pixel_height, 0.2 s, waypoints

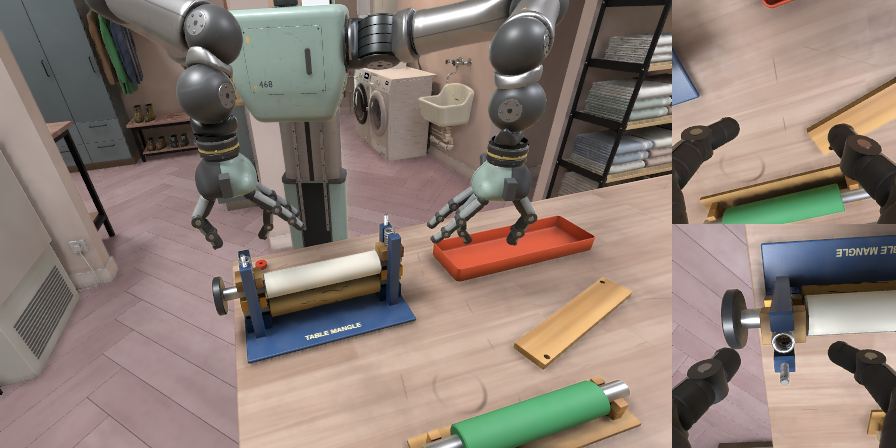R -183 322 508, 0 100 1, 96 0 29, 59, tips 0 -39 145, 23 103 129, 0 38 146, -23 102 129. L 263 368 539, 0 100 0, 99 0 -13, 60, tips 0 40 145, 23 -102 129, 0 -38 146, -23 -99 132. Base. Camera 544, -3 52 86, 100 5 0

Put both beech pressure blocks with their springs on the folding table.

R239237217500500500501i500500500m500500500r500500500 L463222200501475501501t500500500i500499500m500500500r500496496 B500500500
